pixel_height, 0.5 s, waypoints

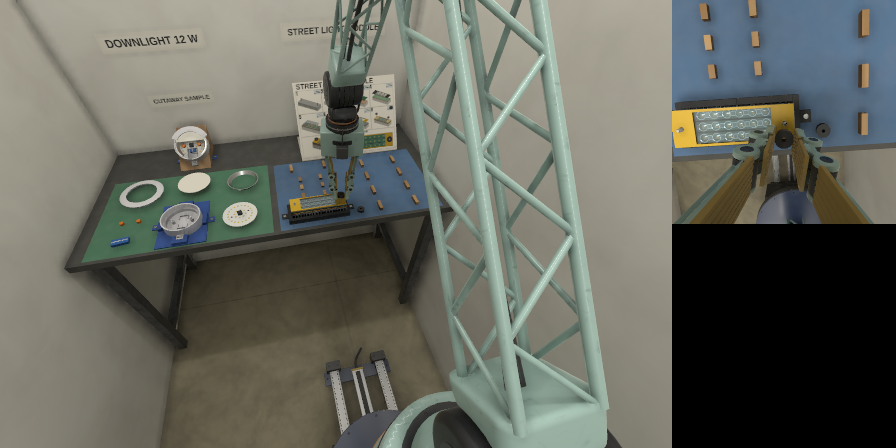R 17 657 739, 0 100 0, 100 0 1, 24. Camera 755, 0 74 67, 100 0 0

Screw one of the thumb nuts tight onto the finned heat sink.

R340192091500500500490
